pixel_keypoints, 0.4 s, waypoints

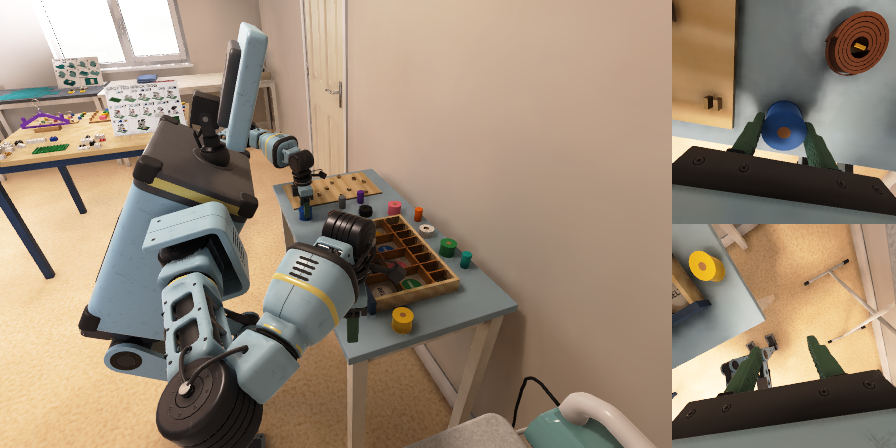R 28 193 688, 3 84 54, 9 54 -84, 63. L -120 -52 1366, 2 84 55, 30 51 -80, 52. Base. Camera 720, -2 -84 -54

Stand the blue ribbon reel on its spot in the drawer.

R514575499511621500516669500 L466424484470472488467461482 B500500500
